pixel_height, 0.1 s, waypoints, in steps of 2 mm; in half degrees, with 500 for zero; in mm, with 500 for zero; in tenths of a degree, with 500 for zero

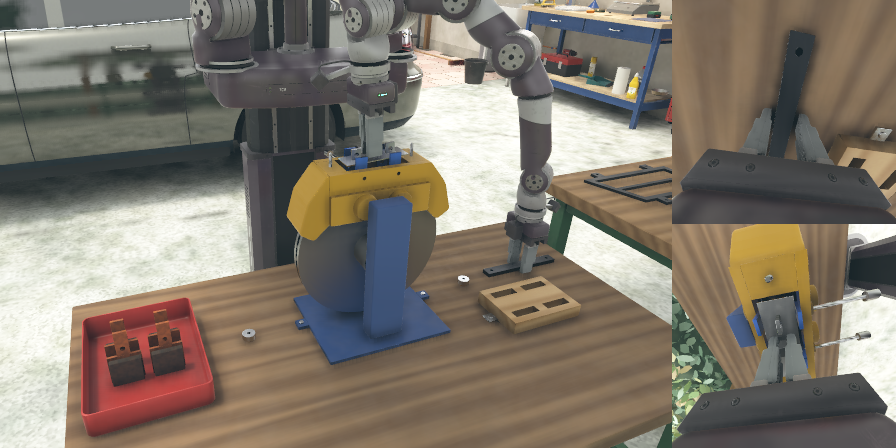R 69 314 913, 7 100 2, -38 1 93, 11. L 455 663 1095, 0 100 0, 37 0 -93, 36. Base. Camera 1377, 1 46 89, 100 -1 0

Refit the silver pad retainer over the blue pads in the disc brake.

R371151527500500500489 L519262357500500499500 B500500500
